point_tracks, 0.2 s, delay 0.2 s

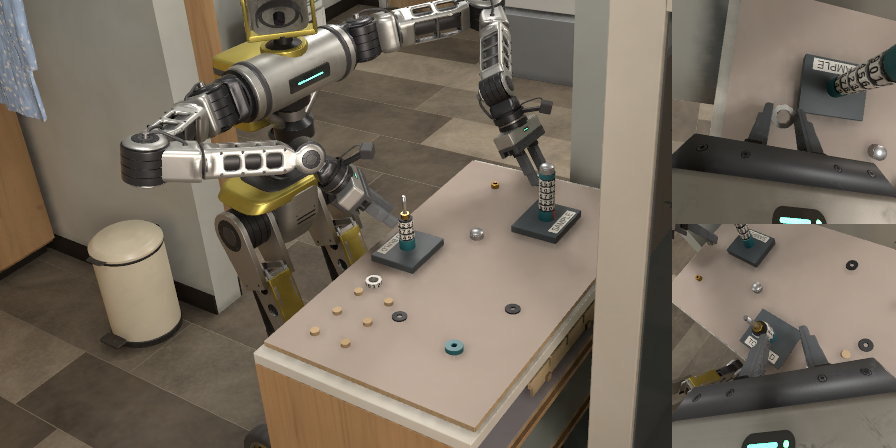R 101 -19 1810, 75 51 42, 13 51 -85, 42. L 435 -103 2012, 47 87 16, -64 46 -61, 31. Base. Camera 1080, -10 -85 -52
0: (341.0, 180.1, 1.759)
1: (384.5, 205.4, 1.836)
2: (390.4, 221.4, 1.784)
10: (513.5, 125.5, 1.994)
11: (532.1, 180.1, 1.997)
12: (544.2, 170.0, 2.028)
base: (0.000, 0.000, 0.000)

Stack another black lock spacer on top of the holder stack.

0: (337.5, 208.7, 1.705)
1: (380.8, 242.0, 1.774)
2: (380.2, 260.4, 1.722)
10: (500.5, 117.7, 1.980)
11: (516.5, 172.5, 1.985)
12: (523.7, 169.4, 1.993)
